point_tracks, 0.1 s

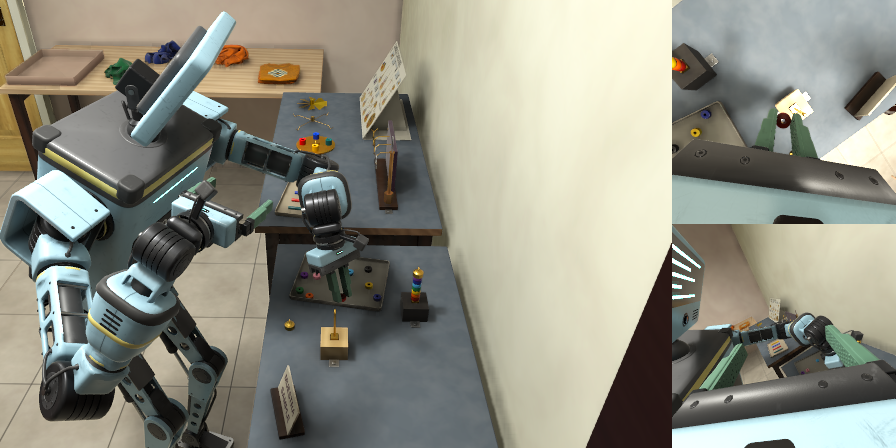R -177 -51 1052, 41 -45 79, 90 36 -26, 110. L 13 157 1307, 20 93 32, -75 35 -55, 20. Base. Camera 1014, 1 -83 -56
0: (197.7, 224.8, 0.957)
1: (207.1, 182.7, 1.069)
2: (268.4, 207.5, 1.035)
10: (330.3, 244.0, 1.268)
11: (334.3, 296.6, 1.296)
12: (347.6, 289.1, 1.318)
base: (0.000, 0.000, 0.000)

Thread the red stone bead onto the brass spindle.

0: (197.6, 224.9, 0.957)
1: (207.1, 182.7, 1.069)
2: (268.4, 207.5, 1.035)
10: (329.0, 251.0, 1.236)
11: (336.6, 302.9, 1.269)
12: (343.6, 299.0, 1.279)
